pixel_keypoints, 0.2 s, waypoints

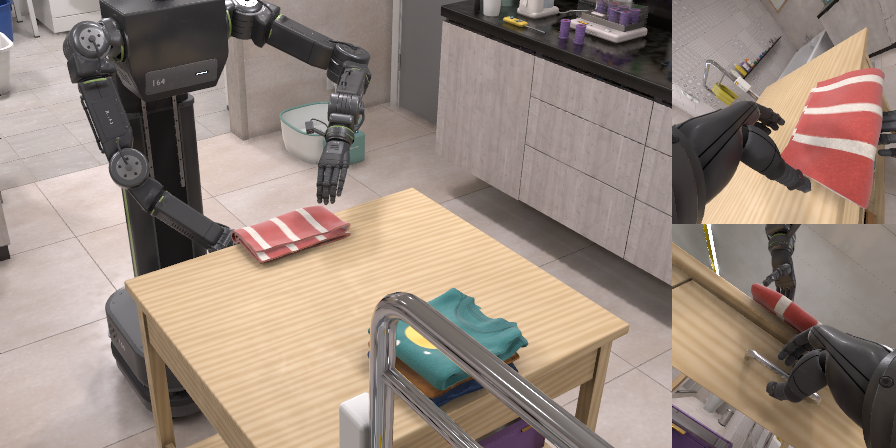R -119 74 1947, 69 56 -46, 18 -75 -64, 34, tips 13 16 104, 18 63 105, 3 62 105, -10 63 102, -24 65 92. L -21 -65 1869, -5 96 26, 19 -24 95, 79, tips 12 7 104, 18 -85 105, 3 -86 105, -11 -86 102, -23 -85 87. Base. Camera 1776, -1 -87 -50

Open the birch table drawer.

R415506497447565498452536496t500500500i500500500m500500500r500500500l500499500 L492373500t500501500m500500500r500500500l500499500 B500500500
